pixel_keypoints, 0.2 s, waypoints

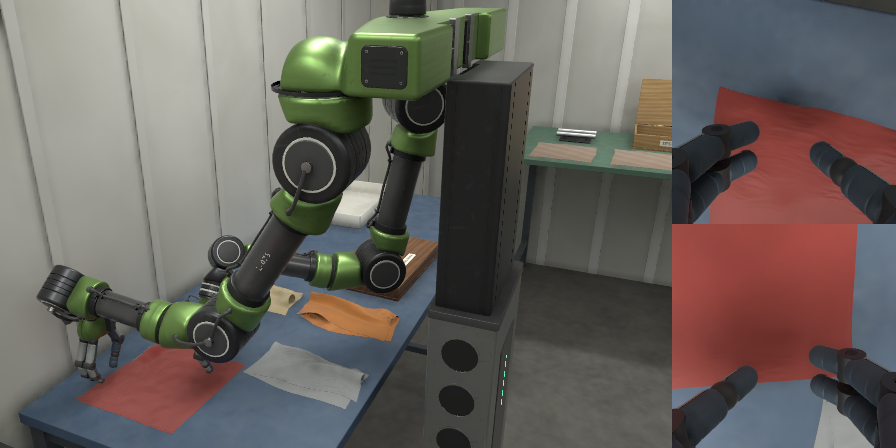R -261 295 1360, 2 92 39, 42 -36 83, 36, tips 0 -27 146, 12 26 147, -12 26 147. L -496 309 1336, 0 93 36, 35 -34 87, 36, tips 0 27 145, 12 -26 147, -12 -26 147. Base. Camera 1690, -1 -93 -38

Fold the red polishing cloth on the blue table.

R370630492367714490385689495t500497500i500503500m500503500 L266635507284696510263720504t500504500i500496500m500496500 B500500500
